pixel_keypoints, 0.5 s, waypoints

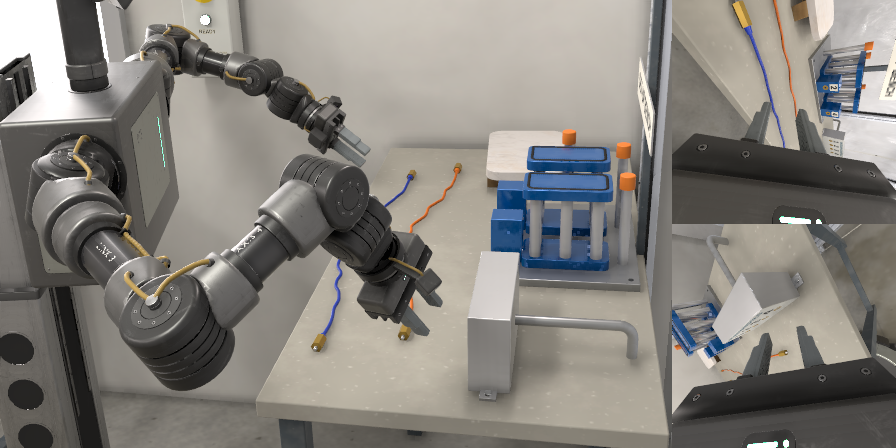R 123 123 1303, 49 57 66, -43 82 -39, 36. L 54 -148 2053, 77 61 -16, 20 -48 -85, 36. Base. Camera 771, -6 -92 -40

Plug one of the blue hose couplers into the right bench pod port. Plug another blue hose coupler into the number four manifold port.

R535489610567578587533598595 L524350500559416525541425521 B500500500
